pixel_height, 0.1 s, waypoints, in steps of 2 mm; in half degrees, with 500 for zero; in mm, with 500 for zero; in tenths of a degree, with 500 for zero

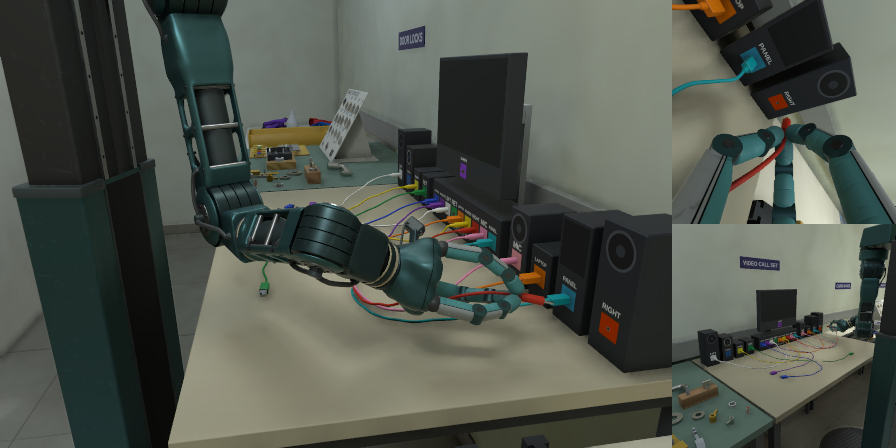R 203 274 550, 97 24 -7, 8 -58 -81, 2, tips 0 -9 153, 10 5 154, -6 4 152. Base. Camera 1210, -1 30 95, 100 3 0

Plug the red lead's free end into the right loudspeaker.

R530303467495476497498t500505497i492495496m502499498 B500500500
